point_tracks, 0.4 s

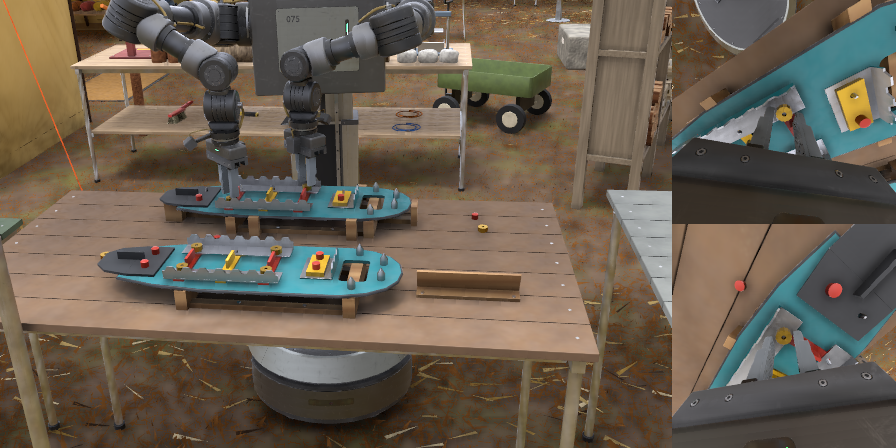R -254 -81 1778, 3 91 41, -63 -30 71, 27. L -73 -112 1837, 3 91 41, 64 30 -71, 27. Base. Camera 734, -3 -91 -41
0: (224.5, 141.4, 1.729)
1: (234.5, 192.0, 1.761)
2: (224.0, 186.7, 1.795)
10: (303.2, 131.0, 1.788)
11: (311.4, 180.1, 1.820)
12: (299.8, 175.3, 1.854)
base: (0.000, 0.000, 0.000)

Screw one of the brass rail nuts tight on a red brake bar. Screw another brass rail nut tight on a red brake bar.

0: (224.8, 147.4, 1.734)
1: (232.5, 195.8, 1.777)
2: (226.3, 194.1, 1.789)
10: (303.4, 136.5, 1.793)
11: (309.0, 183.7, 1.836)
12: (302.6, 182.1, 1.847)
